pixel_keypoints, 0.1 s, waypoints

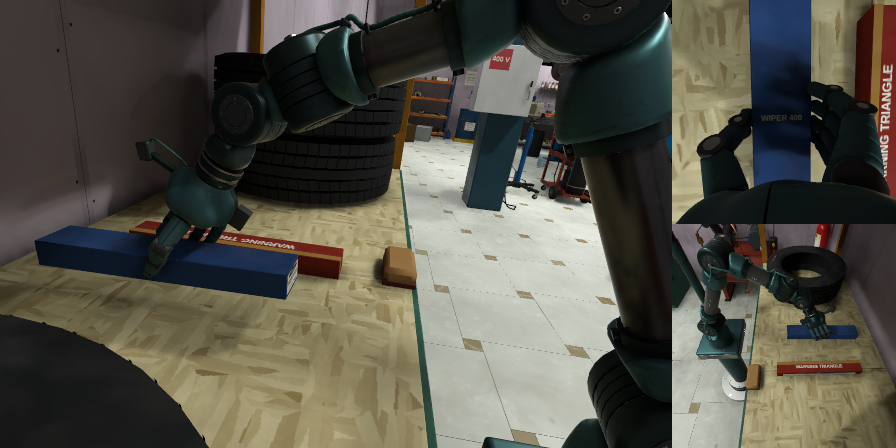R -247 39 576, -58 71 40, 14 -40 91, 65, tips 0 -45 145, 35 34 147, 12 38 147, -12 37 147, -35 36 147. Camera 355, 10 -93 -35

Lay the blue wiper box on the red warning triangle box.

R384435549338536560359507532t500511499i500499500m500494500r500494499l500494499
